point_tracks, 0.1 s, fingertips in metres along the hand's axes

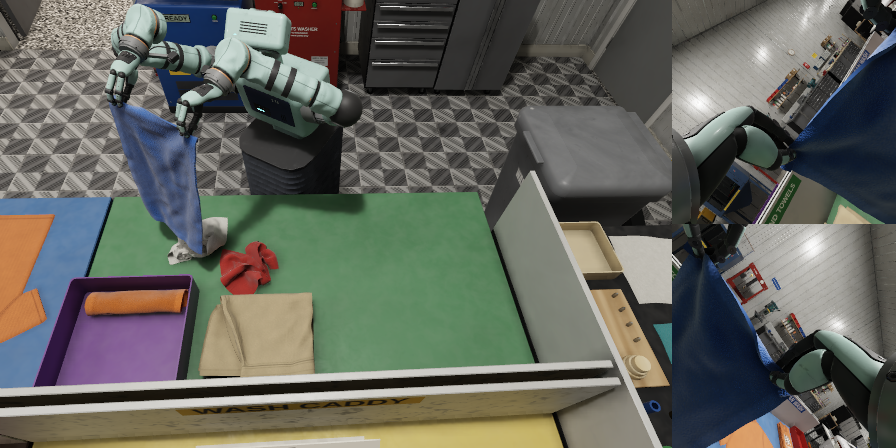R -504 -286 947, -31 88 36, -6 36 -93, 3, tips 15 33 103, 17 49 105, 3 49 104. L -332 -205 902, -30 88 37, 42 -22 88, 1, tips 11 -34 103, 18 -47 105, 4 -47 104. Base. Camera 1953, 5 -58 -81
0: (125.9, 47.8, 0.903)
1: (122.5, 100.5, 0.957)
2: (117.0, 101.3, 0.936)
3 thumb: (0.015, 0.033, 0.103)
4 index: (0.017, 0.049, 0.105)
5 middle: (0.003, 0.049, 0.104)
10: (195.7, 76.4, 0.858)
11: (189.5, 130.8, 0.911)
12: (182.7, 131.0, 0.893)
13 thumb: (0.011, -0.034, 0.103)
14 index: (0.018, -0.047, 0.105)
15 middle: (0.004, -0.047, 0.104)
base: (0.000, 0.000, 0.000)

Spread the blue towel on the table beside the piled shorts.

0: (125.6, 47.9, 0.903)
1: (121.7, 100.7, 0.956)
2: (116.9, 101.4, 0.937)
3 thumb: (0.014, 0.039, 0.101)
4 index: (0.018, 0.044, 0.103)
5 middle: (0.003, 0.048, 0.104)
10: (195.4, 76.6, 0.858)
11: (189.1, 130.9, 0.911)
12: (182.5, 131.1, 0.893)
13 thumb: (0.014, -0.040, 0.101)
14 index: (0.017, -0.042, 0.103)
15 middle: (0.004, -0.045, 0.103)
base: (-0.034, 0.044, 0.108)
